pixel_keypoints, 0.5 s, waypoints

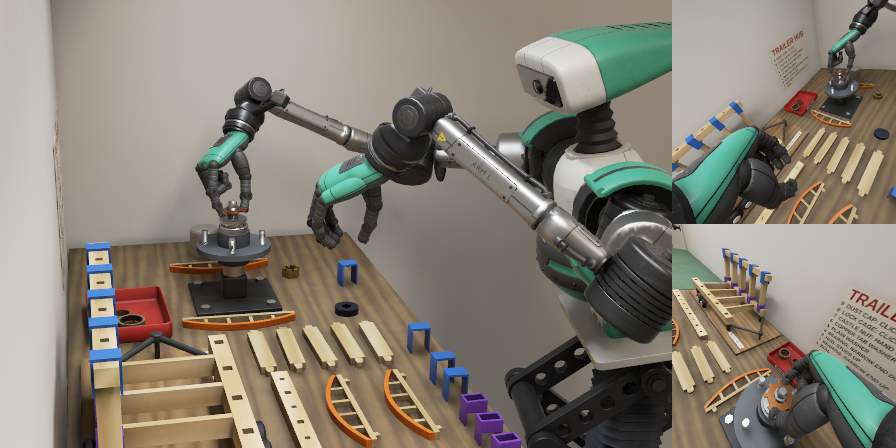R -183 -29 1725, 19 98 3, -74 17 -65, 20, tips 16 23 124, 15 70 125, 6 45 63, -10 43 56, -22 42 51. L 19 12 1344, 5 84 54, 97 9 -24, 22, tips 15 -28 125, 21 -65 126, 4 -65 125, -13 -66 122, -27 -68 109. Base. Camera 1541, 2 -95 -31

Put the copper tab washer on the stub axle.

R383380501401478498390481504t499507499i501491498m500500500r500500500l500500500 L509397500529514500496509501t500501500i500500500m500500500r500500500l500500500 B500500500
